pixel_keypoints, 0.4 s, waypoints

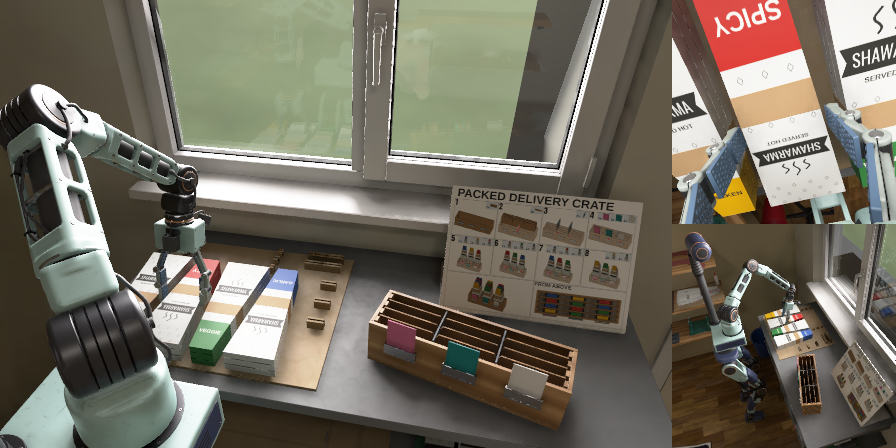R -359 167 1174, -5 95 32, 98 11 -18, 90. Base. Camera 846, -1 -84 -55

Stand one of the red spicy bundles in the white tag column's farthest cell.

R345533500329600499365608501 B500500500
